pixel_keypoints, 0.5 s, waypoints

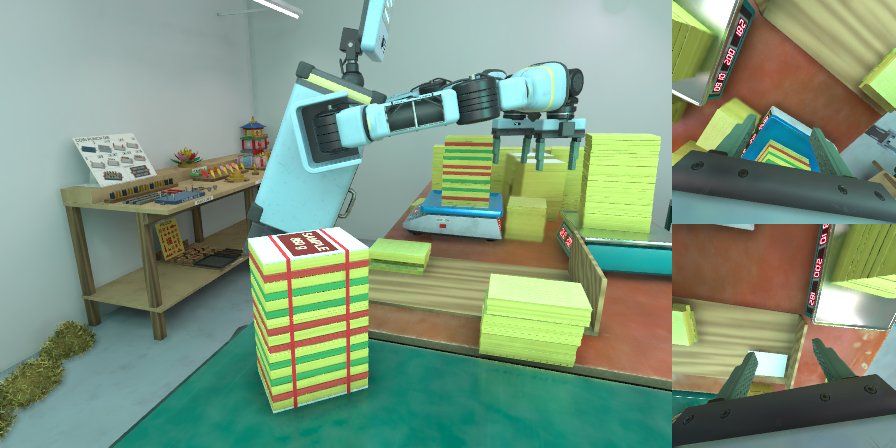R 585 -155 1123, 2 97 22, 100 -3 2, 76. L 526 -195 1276, 2 95 30, -100 2 -2, 75. Base. Camera 464, -2 -96 -27

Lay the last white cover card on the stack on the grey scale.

R721343499699412500735411500 L676342499656403500687402499 B512446349
